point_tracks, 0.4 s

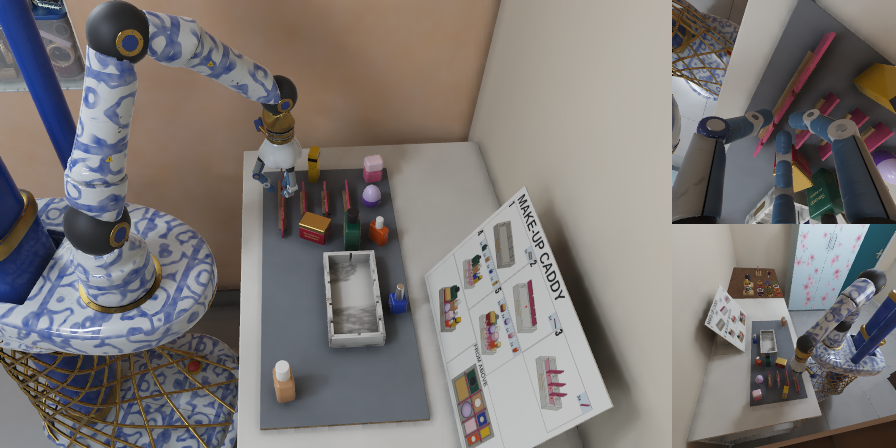R -120 -82 1362, -4 66 75, 100 -2 7, 18, tips 0 -22 146, 13 7 145, -13 7 145. Base. Camera 1049, 2 -65 -76
0: (279.2, 145.5, 1.271)
1: (272.2, 186.2, 1.361)
2: (289.5, 185.9, 1.363)
3: (0.000, -0.022, 0.146)
4: (0.013, 0.007, 0.145)
5: (-0.013, 0.007, 0.145)
base: (0.000, 0.000, 0.000)

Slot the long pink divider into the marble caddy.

0: (279.5, 148.6, 1.276)
1: (271.2, 188.8, 1.365)
2: (289.2, 188.5, 1.369)
3: (0.000, -0.018, 0.147)
4: (0.015, 0.009, 0.146)
5: (-0.016, 0.009, 0.146)
